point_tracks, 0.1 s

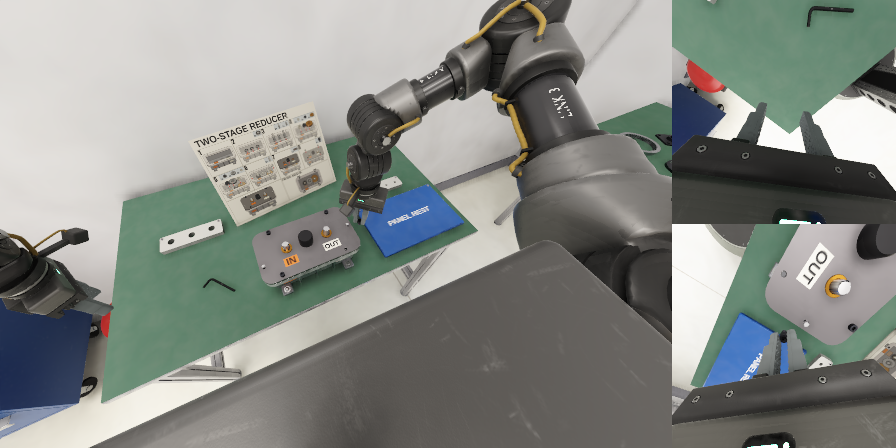R 68 -15 636, 0 56 83, -95 -26 18, 11. L -496 160 466, 1 57 82, 81 48 -33, 48. Base. Camera 666, 0 -57 -82
0: (363.2, 188.6, 0.537)
1: (364.1, 219.2, 0.633)
2: (353.6, 216.4, 0.639)
10: (31.4, 279.0, 0.367)
11: (103.8, 309.8, 0.454)
12: (88.9, 290.6, 0.477)
base: (0.000, 0.000, 0.000)

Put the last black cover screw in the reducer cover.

0: (355.1, 198.1, 0.513)
1: (355.5, 227.0, 0.612)
2: (348.1, 226.9, 0.612)
10: (31.3, 279.0, 0.367)
11: (103.6, 309.8, 0.454)
12: (88.7, 290.6, 0.477)
